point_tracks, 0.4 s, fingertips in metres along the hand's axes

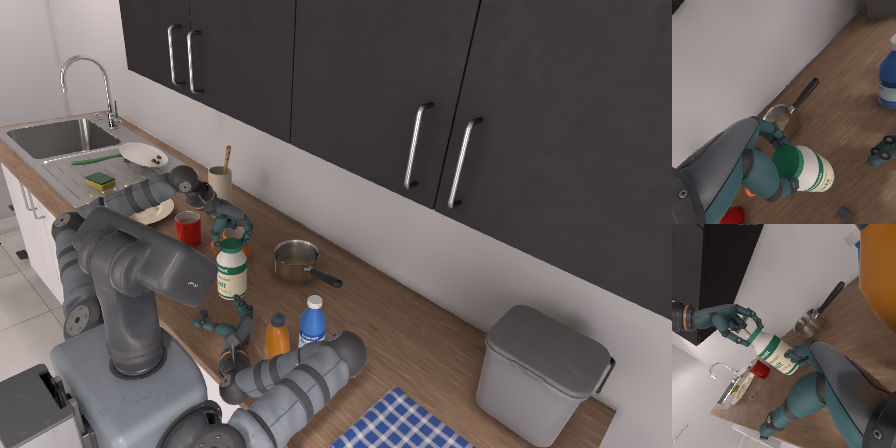R -277 204 1088, -76 -37 54, 65 -34 68, 96, tips 15 -13 123, 21 106 124, 4 106 125, -12 107 121, -28 104 102. L -265 50 1182, -9 86 50, -81 23 -54, 48, tips 13 -15 124, 24 -76 125, 6 -79 125, -10 -43 56, -22 -41 51. Camera 872, 9 -86 -51
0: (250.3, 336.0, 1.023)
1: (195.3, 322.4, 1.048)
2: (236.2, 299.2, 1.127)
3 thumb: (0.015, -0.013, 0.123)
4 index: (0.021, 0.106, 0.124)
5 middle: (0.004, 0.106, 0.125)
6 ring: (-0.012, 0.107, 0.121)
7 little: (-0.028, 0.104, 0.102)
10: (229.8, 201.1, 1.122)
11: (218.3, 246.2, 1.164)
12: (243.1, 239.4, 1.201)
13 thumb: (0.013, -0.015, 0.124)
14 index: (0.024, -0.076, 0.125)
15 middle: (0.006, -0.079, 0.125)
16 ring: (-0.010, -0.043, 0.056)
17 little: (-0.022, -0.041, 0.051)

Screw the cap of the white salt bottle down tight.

0: (250.3, 336.1, 1.023)
1: (195.3, 322.4, 1.049)
2: (236.2, 299.3, 1.127)
7 little: (-0.028, 0.105, 0.102)
10: (216.0, 201.0, 1.110)
11: (211.3, 248.1, 1.149)
12: (224.1, 238.3, 1.192)
13 thumb: (0.018, -0.051, 0.114)
14 index: (0.022, -0.058, 0.122)
15 middle: (0.006, -0.061, 0.120)
16 ring: (-0.011, -0.043, 0.056)
17 little: (-0.021, -0.041, 0.051)
